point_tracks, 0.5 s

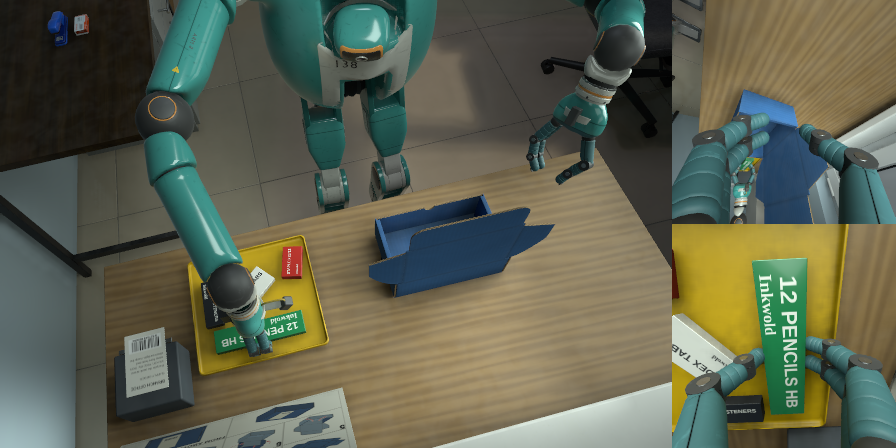R -152 211 1004, 6 48 87, 24 84 -48, 41, tips 0 -29 145, 12 30 147, -12 30 147. L 407 -104 960, -23 78 59, 64 57 -51, 33, tips 0 26 146, 12 -24 147, -12 -24 147. Base. Camera 1774, -6 -48 -88
0: (245.4, 309.2, 0.899)
1: (255.8, 314.9, 1.019)
2: (260.9, 344.2, 0.990)
3: (0.000, -0.029, 0.145)
4: (0.012, 0.030, 0.147)
5: (-0.012, 0.030, 0.147)
10: (581.8, 111.0, 0.890)
11: (561.5, 175.6, 0.947)
12: (537.7, 161.2, 0.974)
13: (0.000, 0.026, 0.146)
14: (0.012, -0.024, 0.147)
15: (-0.012, -0.024, 0.147)
base: (0.000, 0.000, 0.000)

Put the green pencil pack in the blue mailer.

0: (239.3, 299.2, 0.855)
1: (251.6, 309.9, 0.971)
2: (255.5, 332.9, 0.949)
3: (0.000, -0.020, 0.143)
4: (0.012, 0.022, 0.145)
5: (-0.012, 0.022, 0.145)
10: (581.9, 111.0, 0.890)
11: (561.5, 175.6, 0.947)
12: (537.7, 161.2, 0.974)
